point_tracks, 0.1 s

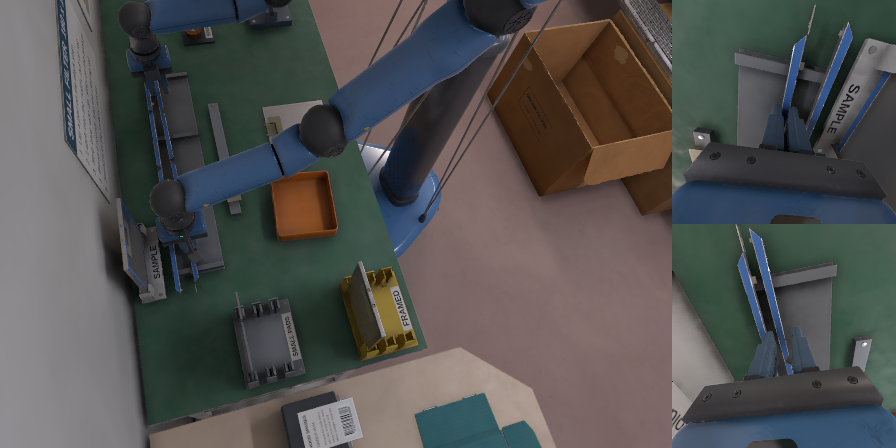R -464 -355 1242, -12 41 90, 95 -21 22, 24. L -339 48 1098, -12 42 90, -95 22 -23, 9. Base. Camera 1082, 12 -41 -90
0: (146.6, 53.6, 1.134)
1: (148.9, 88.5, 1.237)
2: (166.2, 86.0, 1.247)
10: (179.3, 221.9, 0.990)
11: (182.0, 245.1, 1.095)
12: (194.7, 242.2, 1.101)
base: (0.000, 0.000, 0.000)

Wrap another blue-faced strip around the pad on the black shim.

10: (179.2, 222.0, 0.990)
11: (183.8, 244.7, 1.096)
12: (192.8, 242.8, 1.101)
